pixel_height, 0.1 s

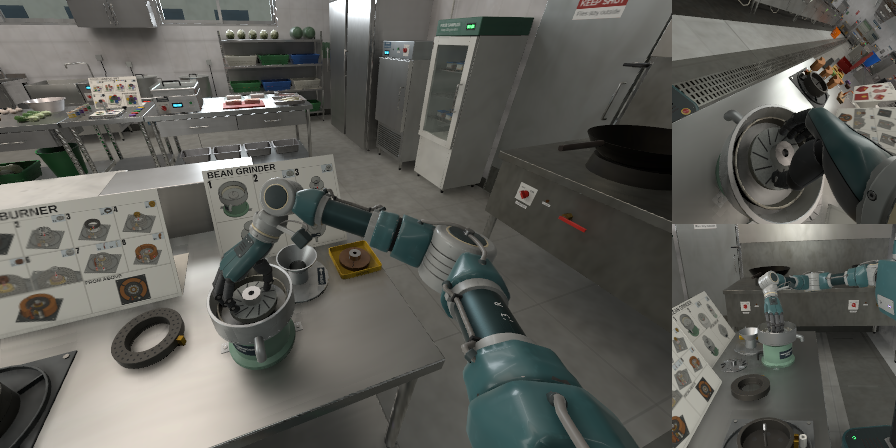R -178 442 374, -1 100 0, -82 -1 -58, 58, tips 7 9 124, 23 81 125, 5 83 125, -12 84 121, -27 86 109. Base. Camera 597, 0 57 82, 100 0 0

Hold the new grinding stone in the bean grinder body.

R252302135499523499501t511503501i497505500m499502501r500500500 B500500500
